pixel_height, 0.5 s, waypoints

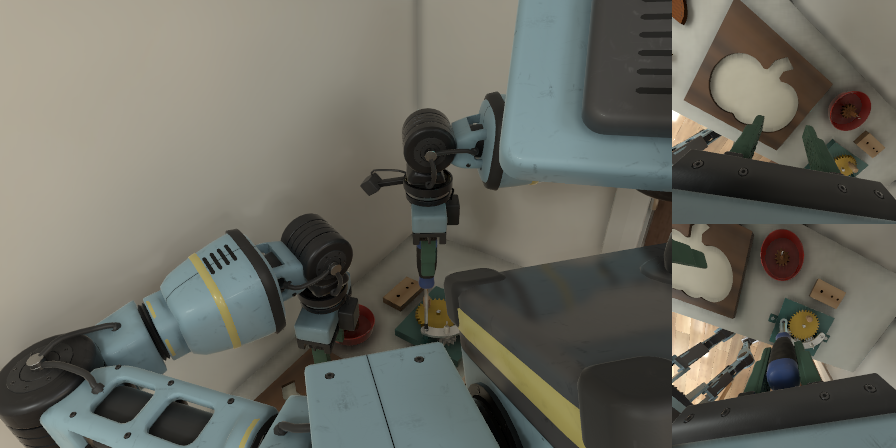R 98 505 627, 1 100 1, 10 -1 99, 29. L -63 578 517, -1 100 9, 28 -9 96, 54. Base. Camera 695, -5 56 83, 100 9 0

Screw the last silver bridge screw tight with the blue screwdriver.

R425261188500635502471 L330350118 B500500500
